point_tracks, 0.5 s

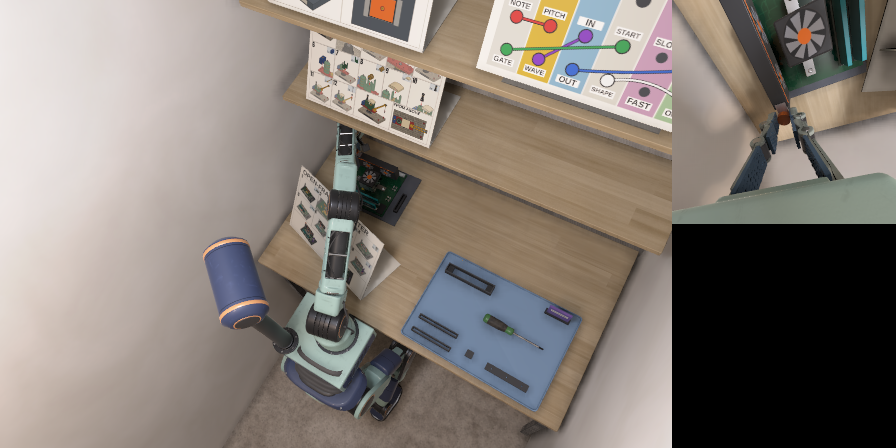R 74 -279 1998, 13 25 96, -59 79 -13, 21. Base. Camera 1800, -19 -41 -89
0: (351.4, 135.9, 1.883)
1: (357.8, 144.6, 2.001)
2: (351.4, 153.1, 1.996)
base: (0.000, 0.000, 0.000)

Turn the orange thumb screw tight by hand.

0: (351.3, 135.7, 1.882)
1: (358.0, 145.8, 1.998)
2: (351.1, 151.1, 1.996)
